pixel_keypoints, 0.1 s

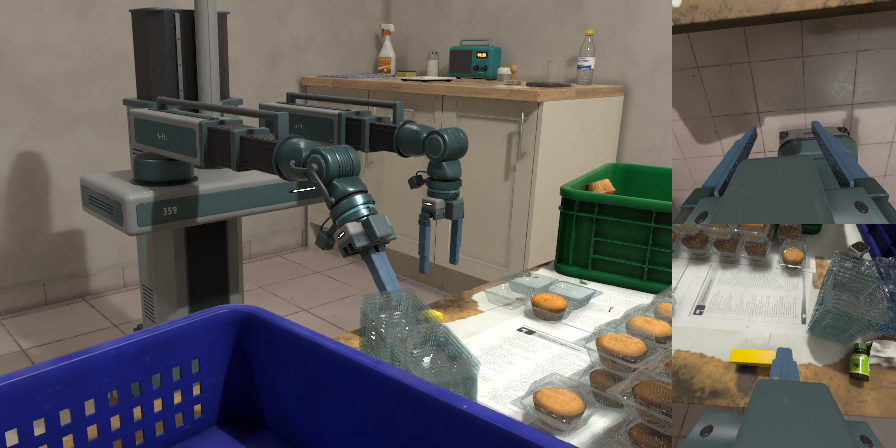R 90 121 900, 40 88 -27, -76 16 -63, 0. L 208 78 1273, -1 97 26, -77 16 -62, 80. Camera 404, 1 -97 -26

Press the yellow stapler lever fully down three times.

R531525490566639501556644501 L605470500585564500618549500
